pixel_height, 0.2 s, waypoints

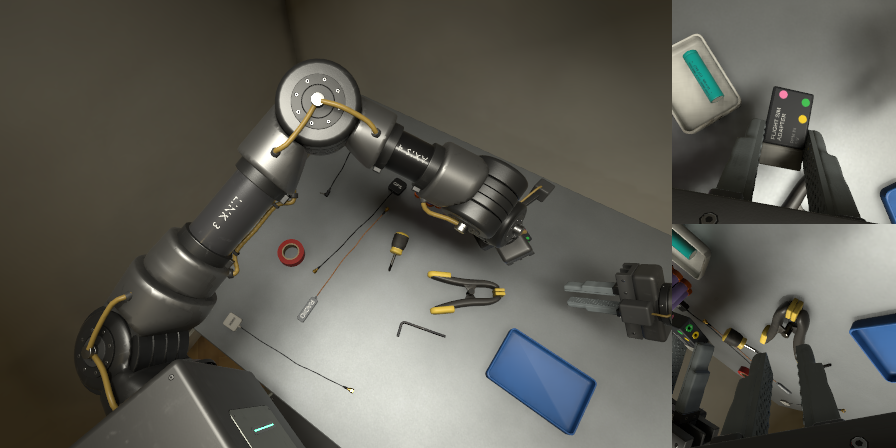R 377 667 157, -63 71 30, 27 57 -77, 20. L 287 668 267, 47 87 17, 33 0 -94, 29. Base. Camera 793, -7 90 42, 100 7 0

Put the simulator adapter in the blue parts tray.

R573293125500500500500 L508237126500500500471 B500500477
